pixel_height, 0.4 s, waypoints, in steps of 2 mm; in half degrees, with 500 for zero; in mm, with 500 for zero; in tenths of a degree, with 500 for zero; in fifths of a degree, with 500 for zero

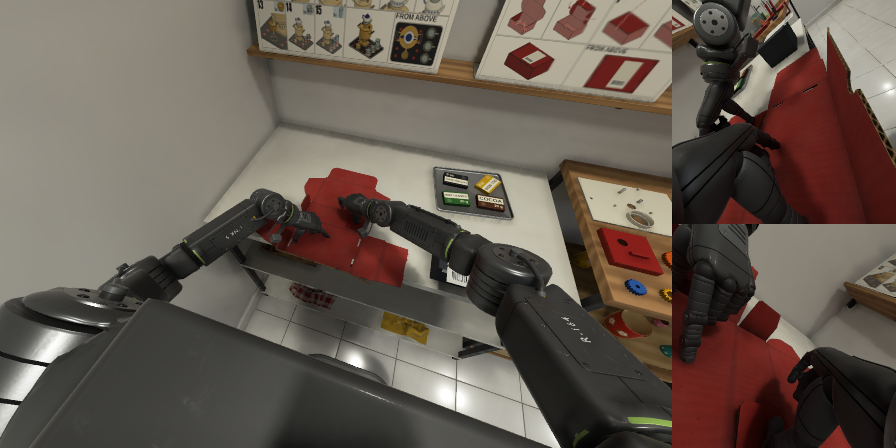R 37 623 476, -20 95 24, -61 -31 72, 27, tips 12 12 90, 13 67 91, 5 37 63, -8 34 56, -18 33 50. L -75 630 386, -1 100 1, -98 -1 -18, 63, tips 13 12 102, 13 -92 103, 6 -36 62, -8 -34 55, -18 -33 50. Base. Head 18 55. Camera 1420, 0 82 57, 100 0 0

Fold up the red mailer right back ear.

R347205419500500500530t499477513i500519514m500500501r500500500l501500500 L311239391500500497485t500494501i501500500m500499500r500500500l500500500 B500500500
